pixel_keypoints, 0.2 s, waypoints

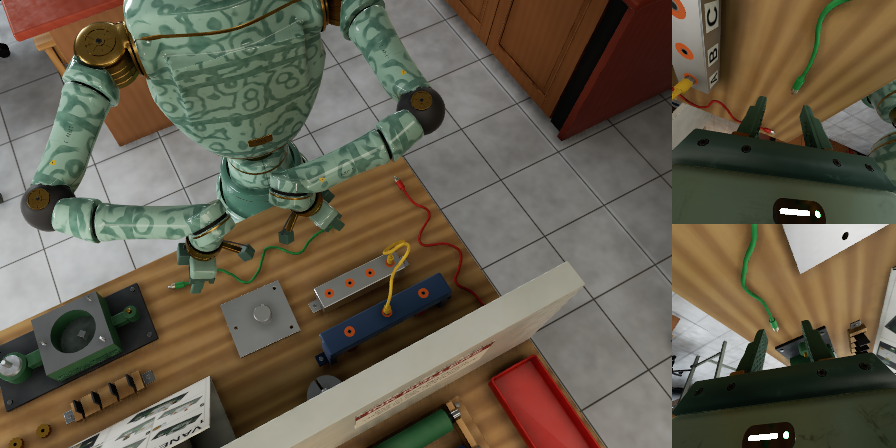R -295 110 1184, -32 54 78, 19 84 -50, 48. L -13 -14 1251, 35 25 90, -67 -60 43, 48. Base. Camera 1185, -2 -46 -89

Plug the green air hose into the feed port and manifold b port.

R359535524343555517347598519 L465474513480475511498506512 B500500500
